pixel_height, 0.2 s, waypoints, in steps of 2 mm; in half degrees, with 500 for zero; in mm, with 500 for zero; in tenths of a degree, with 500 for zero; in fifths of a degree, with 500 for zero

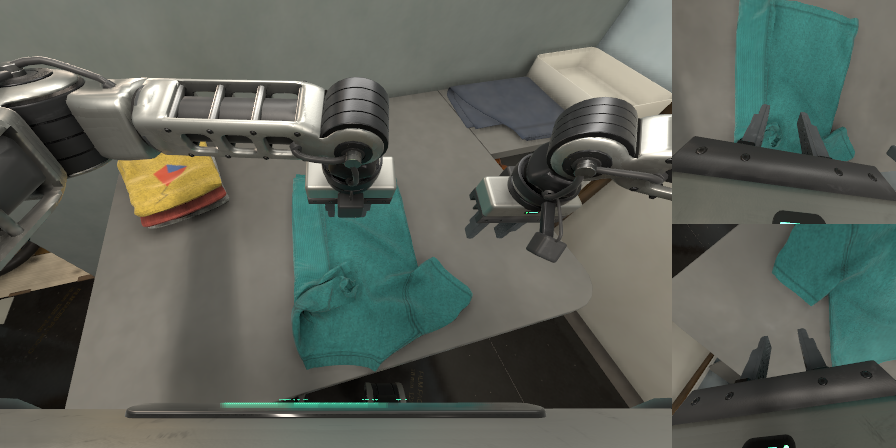R 248 386 246, 0 99 14, -100 0 -1, 39. L 18 365 274, 0 97 25, 100 0 0, 40. Base. Head 0 56. Camera 1278, 0 83 56, 100 0 0

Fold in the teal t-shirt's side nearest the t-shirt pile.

R486229446 L347223451 B501500500 E500499
